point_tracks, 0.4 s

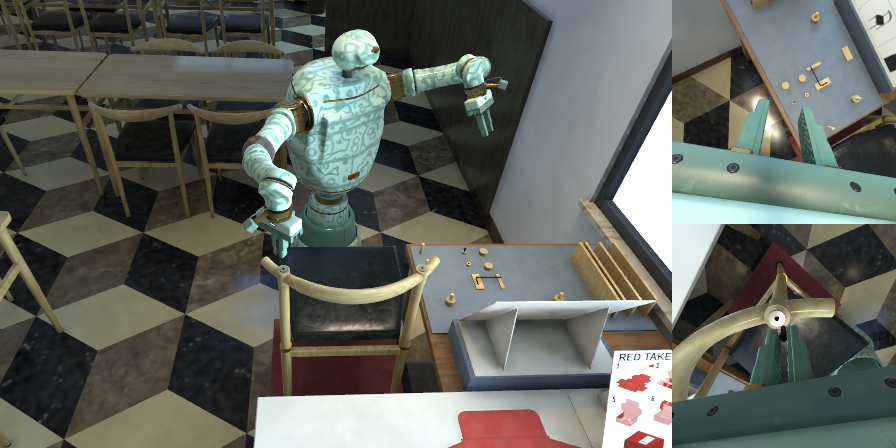R -145 70 1223, -5 76 65, -82 -40 41, 9. L 503 -313 1572, 36 87 33, -59 49 -64, 32. Base. Camera 1976, 5 -76 -65
0: (277.8, 214.1, 1.146)
1: (283.6, 252.2, 1.218)
2: (275.1, 247.6, 1.229)
10: (476.4, 94.7, 1.532)
11: (482.8, 132.2, 1.555)
12: (488.8, 126.5, 1.589)
base: (0.000, 0.000, 0.000)

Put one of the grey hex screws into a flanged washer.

0: (278.0, 216.8, 1.151)
1: (282.4, 254.0, 1.224)
2: (276.4, 250.8, 1.232)
10: (476.5, 94.6, 1.532)
11: (482.8, 132.1, 1.555)
12: (488.8, 126.4, 1.589)
